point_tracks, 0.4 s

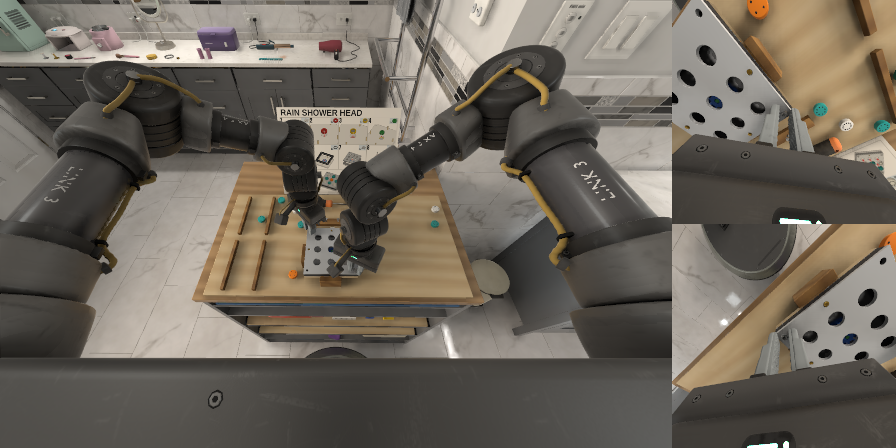R 53 119 600, 0 58 81, -88 -38 27, 15. L -79 12 677, 1 58 81, -64 -62 45, 15. Base. Head 0 54. Camera 648, 0 -58 -81
0: (358.5, 244.9, 0.503)
1: (360.6, 270.1, 0.596)
2: (348.9, 264.5, 0.605)
10: (304.3, 200.6, 0.579)
11: (305.6, 223.4, 0.685)
12: (312.3, 230.6, 0.669)
base: (0.000, 0.000, 0.000)
head: (0.001, 0.949)

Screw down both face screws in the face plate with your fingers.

0: (358.2, 245.1, 0.503)
1: (359.9, 264.8, 0.605)
2: (348.8, 270.4, 0.596)
10: (304.5, 200.8, 0.580)
11: (303.1, 227.5, 0.677)
12: (314.6, 226.7, 0.678)
